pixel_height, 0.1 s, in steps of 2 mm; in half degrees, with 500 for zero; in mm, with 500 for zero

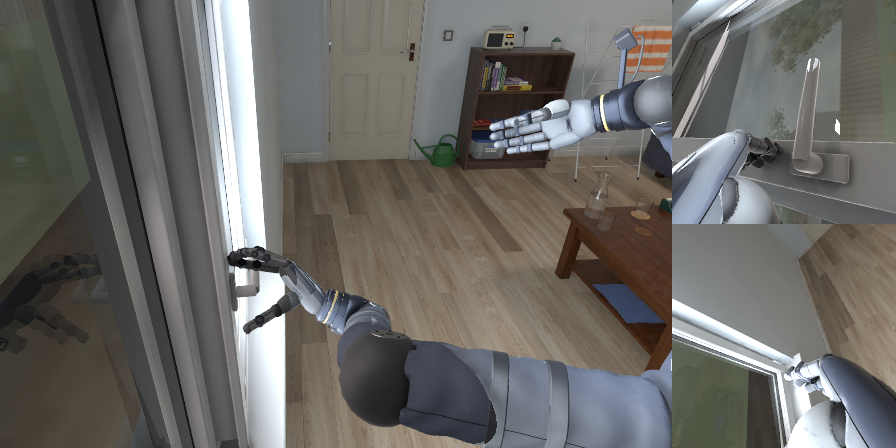R 302 256 785, -97 22 -3, 6 42 91, 96, tips 15 -12 123, 21 106 124, 4 106 125, -13 107 122, -28 104 102. L -150 498 618, -94 3 -34, 28 63 -72, 96, tips 15 12 123, 21 -106 124, 4 -107 125, -12 -107 121, -28 -104 102. Camera 1739, 1 50 86, 100 -1 0

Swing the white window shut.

R506125742 L231293622491496502500t500500500i500500500m500500500r500500500
